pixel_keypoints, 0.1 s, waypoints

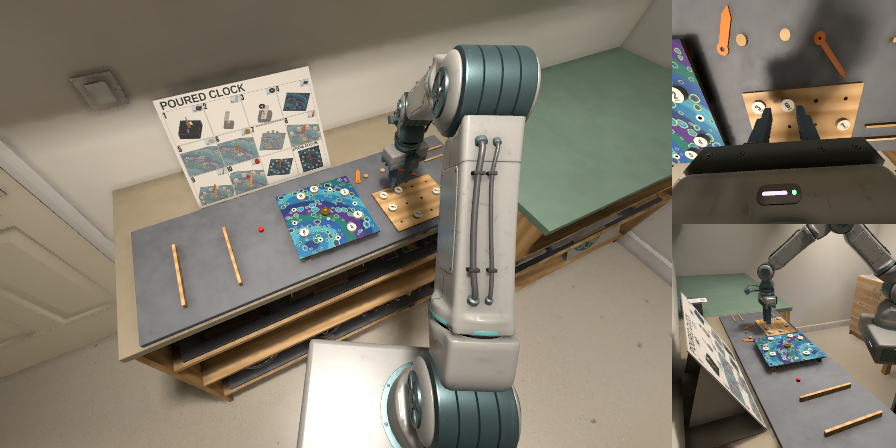R 179 -125 870, 0 60 80, 91 -32 25, 34. Base. Camera 697, 0 -59 -80

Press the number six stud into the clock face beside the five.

R571387508555440508571432508 B500500500
